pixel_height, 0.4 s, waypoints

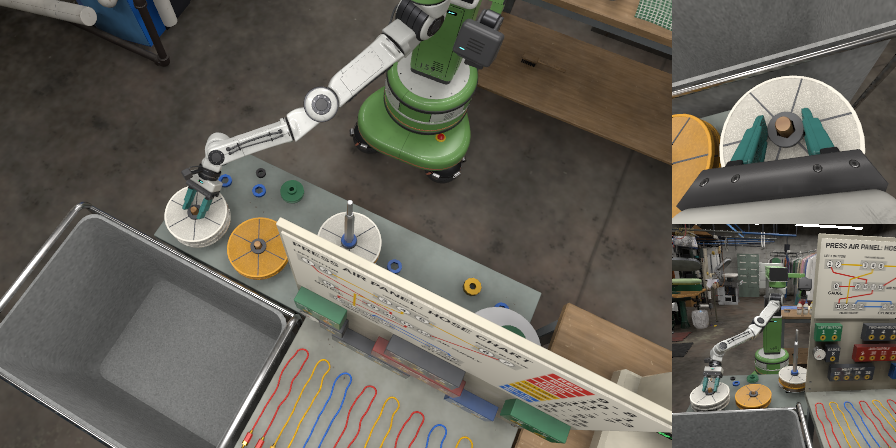R -468 1448 626, -44 62 -65, -83 0 55, 49. Base. Camera 1548, -1 93 37, 100 1 0

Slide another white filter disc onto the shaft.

R190204141500500500490 B500500500
